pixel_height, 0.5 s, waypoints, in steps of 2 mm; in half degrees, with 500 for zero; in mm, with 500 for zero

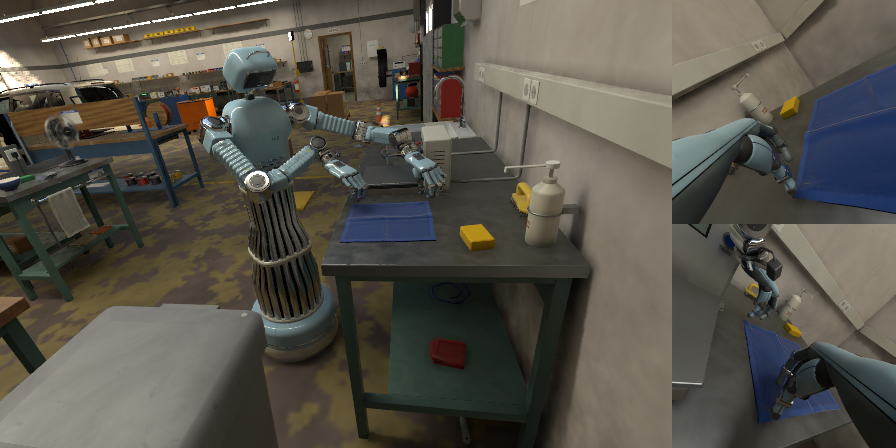R 17 486 1220, 4 100 -3, 68 -5 -73, 33, tips 16 64 127, 25 114 127, 6 114 127, -11 115 122, -28 117 106. L 277 486 1173, 2 100 -4, -45 5 89, 33, tips 16 -65 127, 25 -114 127, 6 -114 127, -11 -113 122, -28 -116 107. Camera 1417, -5 44 90, 99 12 0

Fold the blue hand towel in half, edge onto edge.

R354193469499501500499t500500500i500499500m500500500r500500500l500500500 L425190469500501500499t499500500i500500500m500500500r500499500l500499500
